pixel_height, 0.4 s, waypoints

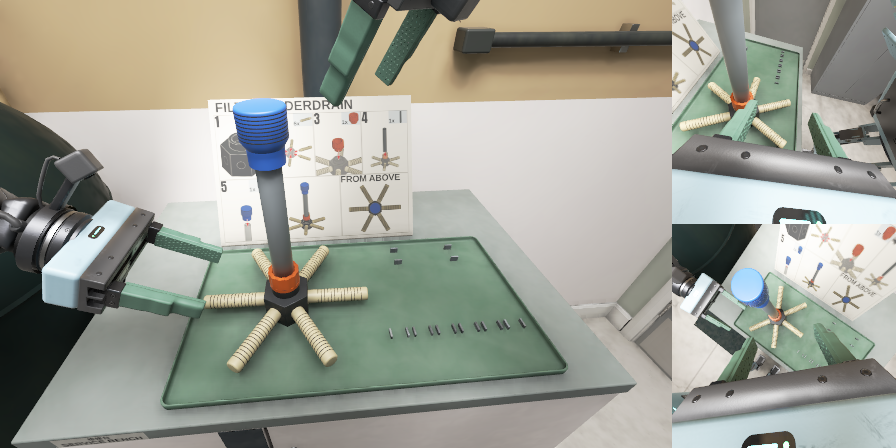R 27 59 306, -39 87 31, 61 -1 80, 80. L -152 256 240, 88 47 7, 8 0 -100, 72. Base. Head -6 37. Camera 431, 0 60 80, 100 0 0

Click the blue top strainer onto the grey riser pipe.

done
